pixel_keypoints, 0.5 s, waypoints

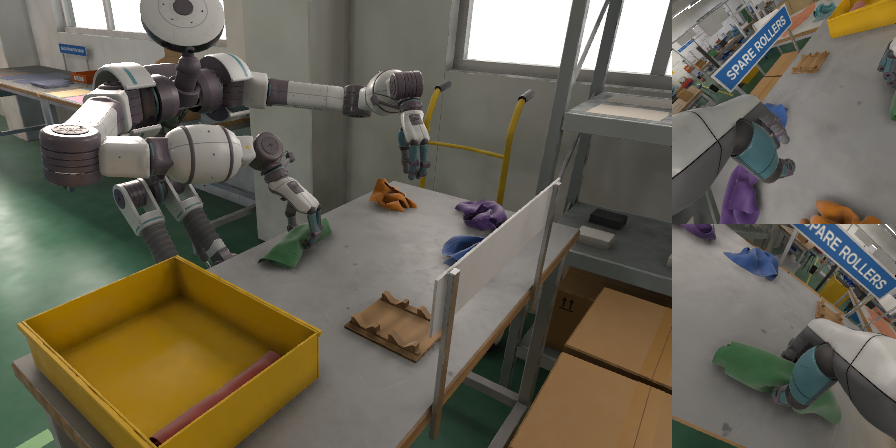R -88 36 1314, -1 91 42, 78 27 -56, 33, tips 21 27 154, 31 79 155, 6 82 155. L 217 -156 1412, -1 91 42, -28 -41 87, 30, tips 21 -33 153, 29 -83 155, 6 -83 155. Base. Camera 1465, 1 -91 -42

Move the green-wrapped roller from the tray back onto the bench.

R466458502461516498471523505t504533491i499478492m500488495 L576358500568414503576424497t500500500i500500500m500500500 B500500500
